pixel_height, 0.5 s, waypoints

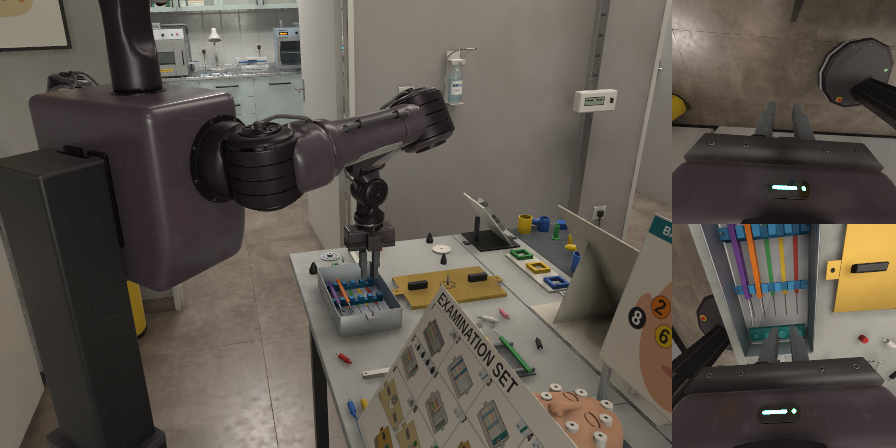R 63 595 1146, 0 100 0, 97 0 23, 16. L -356 545 1351, -1 100 0, 19 1 -98, 24. Base. Camera 709, -1 38 93, 100 3 0

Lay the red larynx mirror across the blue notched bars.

R428310102500498500500 L208224164 B500500500
